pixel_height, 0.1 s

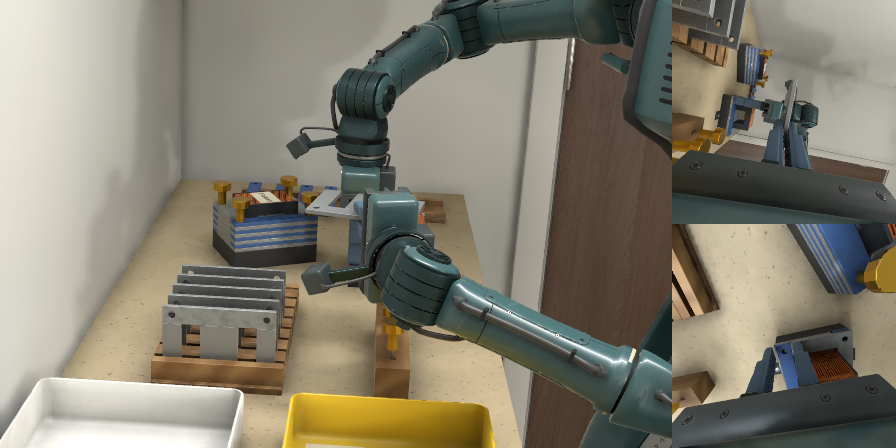R 51 503 1388, 0 100 0, 4 0 100, 25. L 50 385 1176, -23 -1 97, -1 -100 -1, 5. Base. Camera 553, 2 32 95, 100 -5 0

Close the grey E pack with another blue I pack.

R355248050500500500509 L364214168500500500495 B500500500
